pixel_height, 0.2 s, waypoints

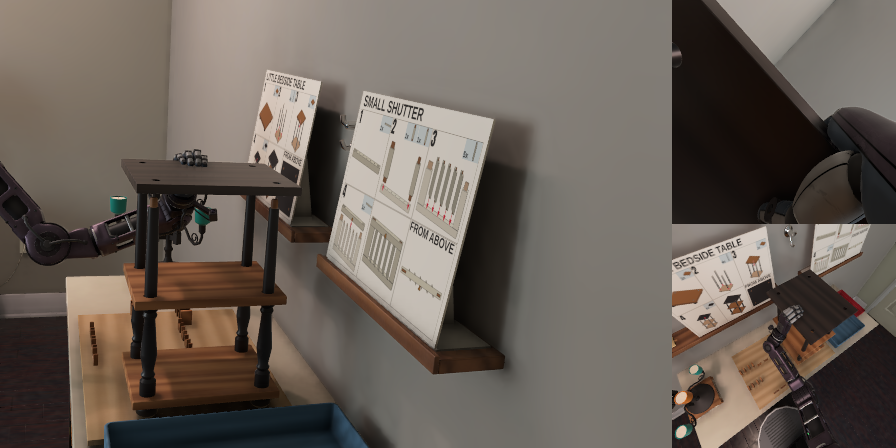R -243 253 1448, 35 -18 -92, 6 -97 22, 10, tips 11 25 104, 16 49 105, 4 48 105, -10 46 102, -22 47 91. Base. Camera 707, 2 23 97, 100 -9 0

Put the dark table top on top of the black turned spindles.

R200171448497502498490t502542475i501479489m500490495r501492496l500499500 B500500500
